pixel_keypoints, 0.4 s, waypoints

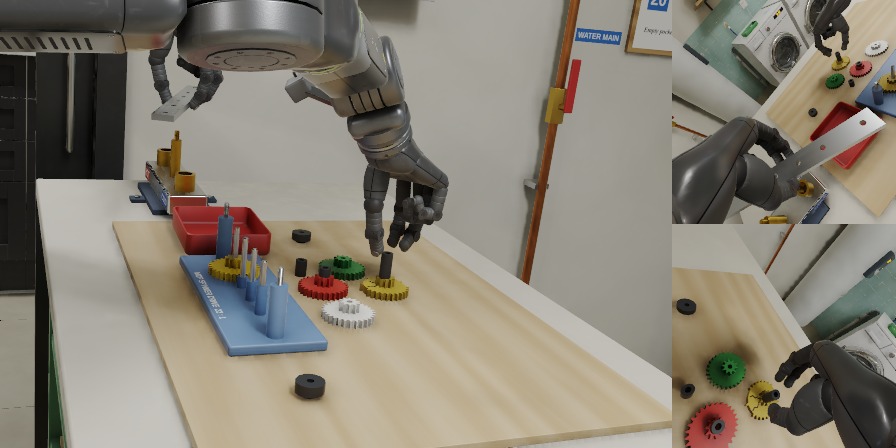R 62 20 971, -10 95 28, 63 -15 76, 27, tips 15 25 124, 24 68 126, 6 68 125, -10 40 66, -22 39 60. L -214 -176 1152, -10 96 28, -99 -10 -4, 23, tips 15 -28 124, 24 -65 126, 6 -66 125, -10 -43 56, -22 -42 51. Base. Camera 355, 10 -96 -28

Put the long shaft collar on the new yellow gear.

R563405506541558511557549501t500506500i500490499m500493500r500500500l500500500 L351177500336308500356311499t502480493i498512496m500509497r500500500l500500500 B500500500
